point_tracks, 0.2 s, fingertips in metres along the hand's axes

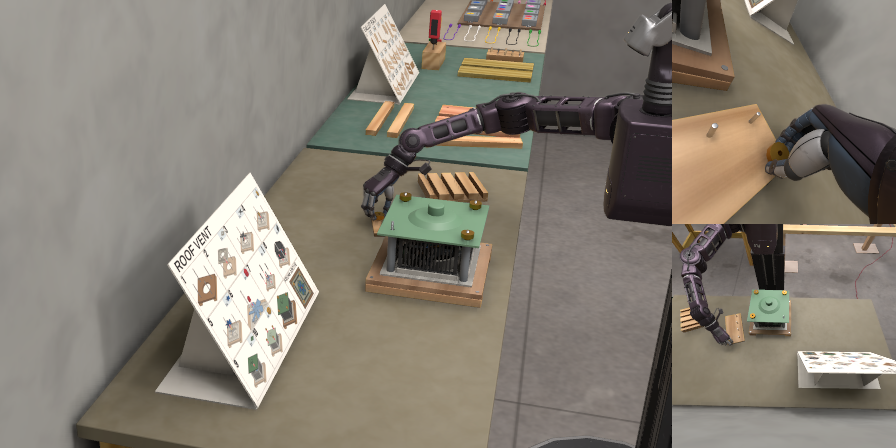R 107 -24 2228, -2 90 43, -87 19 -46, 20, tips 14 21 106, 17 54 106, 4 52 105, -8 34 55, -18 33 50. Base. Camera 951, 2 -90 -43
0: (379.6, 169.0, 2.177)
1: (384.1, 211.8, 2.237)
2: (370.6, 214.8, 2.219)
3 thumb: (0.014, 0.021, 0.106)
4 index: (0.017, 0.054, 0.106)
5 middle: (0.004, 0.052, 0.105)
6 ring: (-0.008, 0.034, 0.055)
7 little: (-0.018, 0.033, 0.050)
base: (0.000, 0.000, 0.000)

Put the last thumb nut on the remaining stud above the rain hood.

0: (379.7, 166.6, 2.174)
1: (381.7, 210.2, 2.231)
2: (373.3, 212.0, 2.220)
3 thumb: (0.014, 0.037, 0.102)
4 index: (0.017, 0.045, 0.103)
5 middle: (0.005, 0.047, 0.102)
6 ring: (-0.008, 0.034, 0.056)
7 little: (-0.017, 0.032, 0.050)
